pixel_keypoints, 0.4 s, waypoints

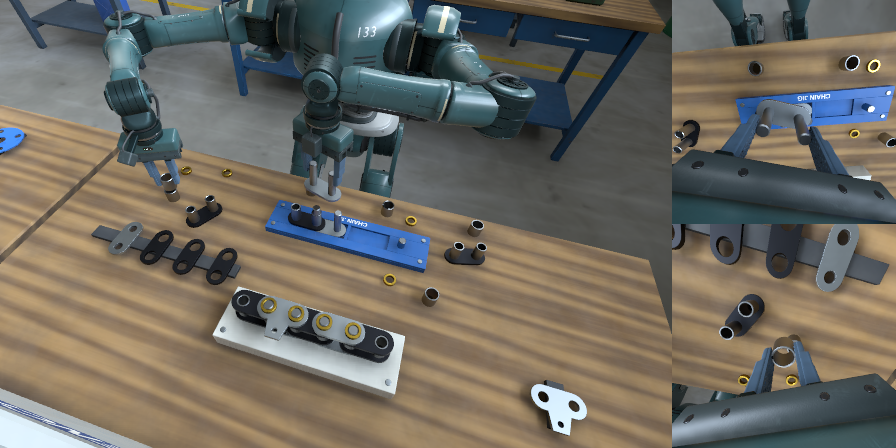R -391 -105 808, -4 62 78, -98 12 -14, 28. L -28 -110 737, -3 61 79, 82 47 -33, 67. Base. Camera 673, 4 -62 -78

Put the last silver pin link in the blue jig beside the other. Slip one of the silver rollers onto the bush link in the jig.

R360368478383430484367436479 L541380441552458459514443439
